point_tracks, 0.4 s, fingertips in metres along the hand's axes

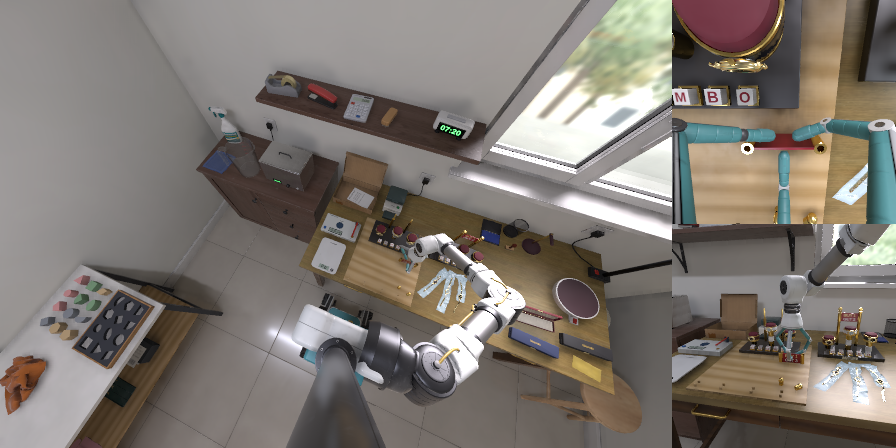R 406 220 1272, 0 42 91, 61 72 -33, 26, tips 0 -19 167, 17 9 167, -17 10 168. Base. Camera 1260, -1 -42 -91
0: (413.2, 255.6, 1.164)
1: (403.6, 258.7, 1.280)
2: (409.4, 264.9, 1.265)
3 thumb: (0.000, -0.019, 0.167)
4 index: (0.017, 0.009, 0.167)
5 middle: (-0.017, 0.010, 0.168)
base: (0.000, 0.000, 0.000)

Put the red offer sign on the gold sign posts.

0: (413.2, 255.7, 1.163)
1: (404.5, 259.7, 1.277)
2: (408.5, 263.9, 1.267)
3 thumb: (0.000, -0.010, 0.167)
4 index: (0.010, 0.006, 0.167)
5 middle: (-0.008, 0.005, 0.168)
